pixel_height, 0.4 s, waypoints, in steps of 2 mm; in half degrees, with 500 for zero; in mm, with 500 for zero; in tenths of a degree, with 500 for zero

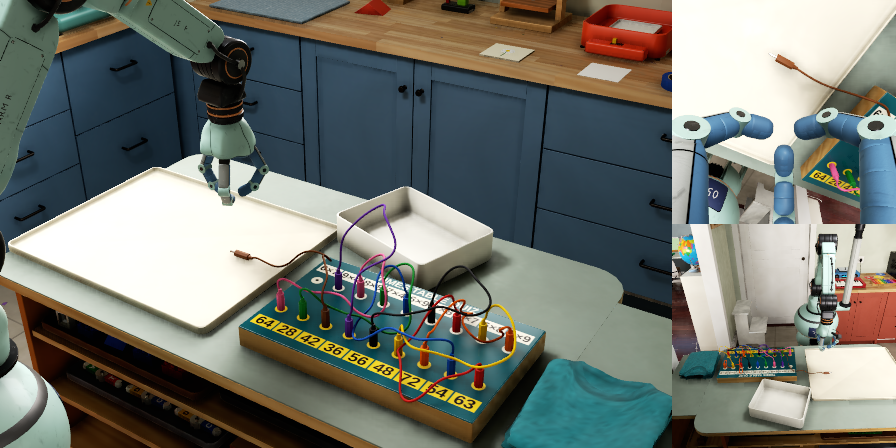R -193 718 1376, 0 100 1, 82 1 -57, 22, tips 0 -19 132, 16 9 132, -16 9 132. Base. Camera 1669, -1 49 87, 100 2 0

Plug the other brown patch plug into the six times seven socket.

R237229433529491547502t500500500i501501500m499501500 B500500500
